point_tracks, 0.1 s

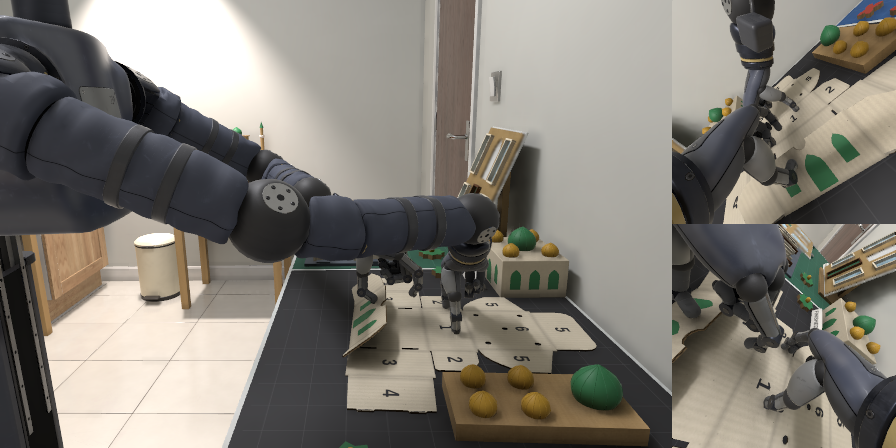R 205 155 854, 5 97 25, 13 -25 96, 82, tips 16 -2 124, 24 95 125, 7 96 125, -10 40 66, -22 39 59. L 96 127 849, 22 95 20, -96 17 23, 33, tips 16 -16 115, 15 -84 116, 6 -44 75, -10 -40 66, -21 -39 60. Base. Camera 378, -2 -97 -24
0: (453.4, 246.1, 0.825)
1: (455.4, 325.1, 0.805)
2: (449.8, 300.2, 0.903)
3: (0.016, -0.002, 0.124)
4: (0.024, 0.095, 0.125)
5: (0.007, 0.096, 0.125)
6: (-0.010, 0.040, 0.066)
7: (-0.022, 0.039, 0.059)
10: (376.5, 230.5, 0.825)
11: (375.6, 298.5, 0.855)
12: (405.9, 294.2, 0.843)
13: (0.016, -0.016, 0.115)
14: (0.015, -0.084, 0.116)
15: (0.006, -0.044, 0.075)
16: (-0.010, -0.040, 0.066)
17: (-0.021, -0.039, 0.060)
base: (0.000, 0.000, 0.000)

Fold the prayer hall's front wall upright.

0: (453.7, 251.1, 0.823)
1: (454.6, 327.8, 0.813)
2: (450.4, 306.6, 0.893)
3: (0.020, 0.002, 0.124)
4: (0.024, 0.094, 0.125)
5: (0.006, 0.087, 0.125)
6: (-0.010, 0.040, 0.065)
7: (-0.021, 0.039, 0.059)
10: (349.9, 229.5, 0.840)
11: (359.5, 296.5, 0.866)
12: (388.1, 288.9, 0.849)
13: (0.015, -0.015, 0.116)
17: (-0.021, -0.038, 0.061)
